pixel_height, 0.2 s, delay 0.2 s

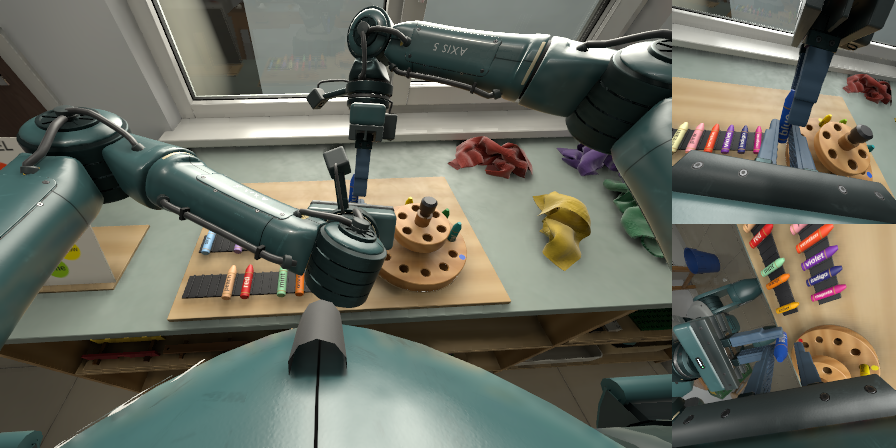R 40 276 326, -6 86 -50, 9 51 86, 29. L 28 298 303, 10 50 86, 99 0 -12, 14. Base. Head -3 49. Camera 467, 0 75 66, 100 0 0

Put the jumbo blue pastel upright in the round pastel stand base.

R356186191500500500500 L355205168500500500495 B500500500
